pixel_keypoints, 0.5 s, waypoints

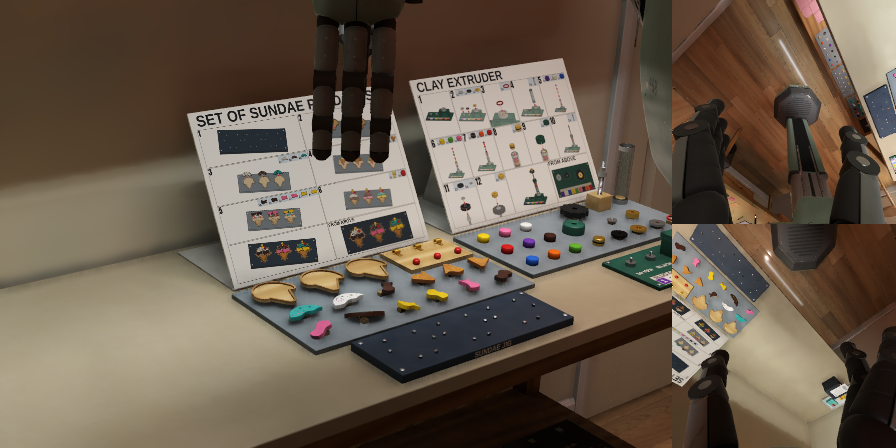R 37 -230 1327, -4 93 35, -4 35 -94, 126, tips 0 -76 145, 23 103 129, 0 74 147, -23 103 129. L 15 -92 964, -3 93 36, 4 -36 93, 126, tips 0 76 145, 23 -74 147, 0 -74 147, -23 -74 147. Base. Camera 765, 4 -93 -36

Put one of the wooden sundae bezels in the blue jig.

R454222537406359504432363503t500500500i500500500r500500500 L522136500518308500514375500 B500500500
